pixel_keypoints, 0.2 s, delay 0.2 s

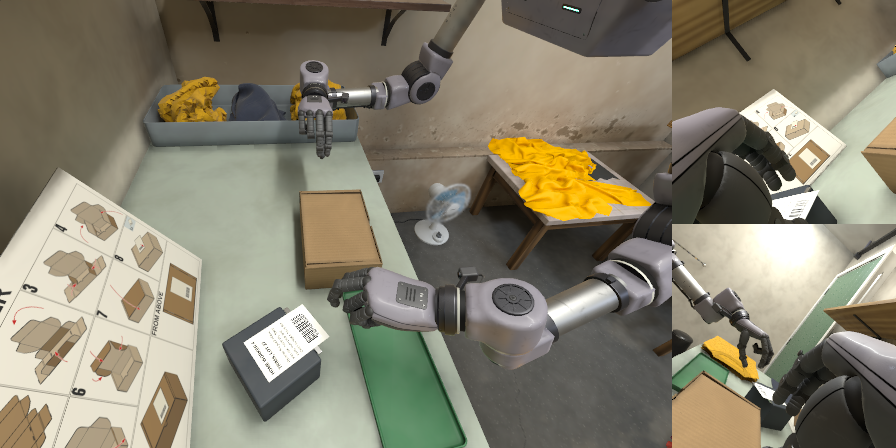R -30 -169 728, 0 99 12, 11 11 -99, 36, tips 15 19 124, 23 71 125, 5 70 125, -11 40 66, -27 37 60. L 24 128 498, -61 45 65, 74 60 29, 33, tips 15 -23 124, 23 -71 125, 5 -71 125, -11 -40 66, -27 -37 60. Base. Camera 566, 7 -71 -70

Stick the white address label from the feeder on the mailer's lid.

R486311500485393491487390511t500508500i500492500m500492500r500500501l500500500 L573615498524658494498632481t500500500i500500500m500500500r500500499l500499500
